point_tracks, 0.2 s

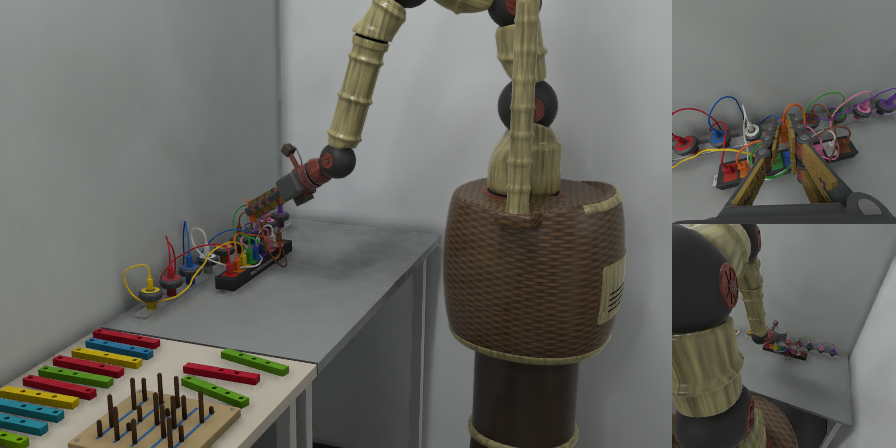R -196 -37 2199, -72 38 58, 53 -24 81, 11. Base. Camera 734, 0 -96 -28
0: (288.2, 187.6, 2.130)
1: (250.1, 209.0, 2.187)
2: (257.8, 206.2, 2.212)
base: (0.000, 0.000, 0.000)

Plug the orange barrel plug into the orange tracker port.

0: (273.8, 199.6, 2.163)
1: (233.7, 210.9, 2.222)
2: (238.6, 209.1, 2.238)
